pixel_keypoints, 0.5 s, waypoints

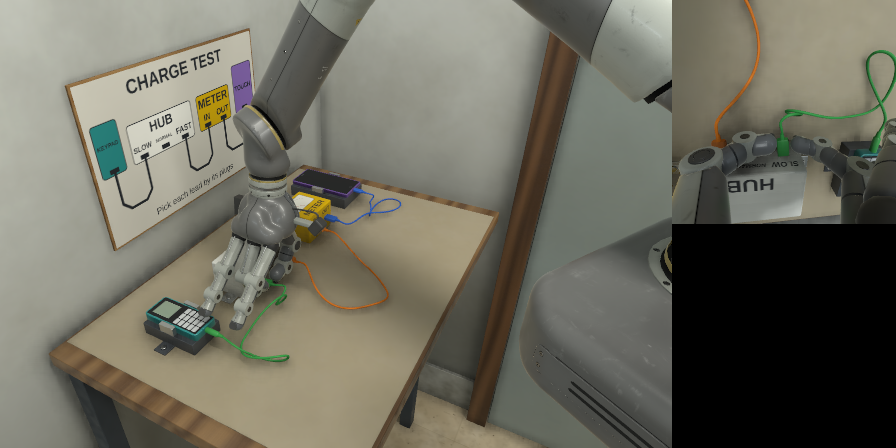R -116 104 873, -5 89 45, -48 38 -79, 16, tips 0 -21 158, 30 125 157, 0 18 160, -30 125 157. Base. Camera 591, 0 -84 -54

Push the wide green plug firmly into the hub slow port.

R432496500436584493430592507t500505498i500496503m500492497r500498502 B500500500
